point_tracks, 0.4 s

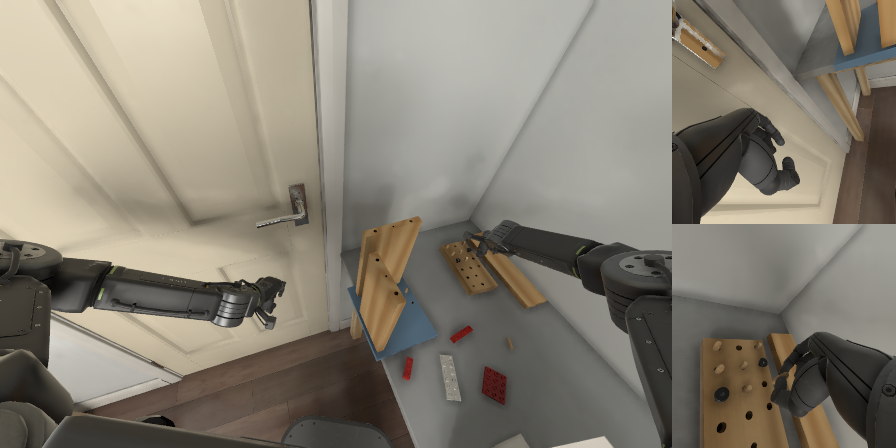R 459 90 780, 0 68 73, 55 -61 57, 0, tips 15 29 90, 16 46 92, 6 37 54, -8 36 49, -18 35 44. L -162 213 668, 0 67 74, -36 69 -63, 10, tips 14 -24 90, 14 -56 92, 6 -36 63, -8 -33 56, -18 -33 50. Base. Camera 1459, 0 -68 -73
0: (496.1, 225.7, 0.692)
1: (477.4, 253.0, 0.774)
2: (478.7, 248.8, 0.785)
3: (0.015, 0.029, 0.090)
4: (0.016, 0.046, 0.092)
5: (0.006, 0.037, 0.054)
6: (-0.008, 0.036, 0.049)
7: (-0.018, 0.035, 0.044)
10: (267.1, 278.3, 0.580)
11: (273.3, 305.3, 0.659)
12: (278.9, 295.6, 0.678)
13: (0.014, -0.024, 0.090)
14: (0.014, -0.056, 0.092)
15: (0.006, -0.036, 0.063)
16: (-0.008, -0.033, 0.056)
17: (-0.018, -0.033, 0.050)
base: (0.000, 0.000, 0.000)

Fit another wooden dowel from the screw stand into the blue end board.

0: (481.0, 235.2, 0.662)
1: (463.1, 262.6, 0.744)
2: (464.5, 258.0, 0.755)
3: (0.016, 0.033, 0.088)
4: (0.017, 0.042, 0.090)
5: (0.006, 0.037, 0.055)
6: (-0.009, 0.036, 0.049)
10: (267.1, 278.4, 0.580)
11: (273.4, 305.2, 0.659)
12: (278.8, 295.7, 0.678)
17: (-0.017, -0.033, 0.050)
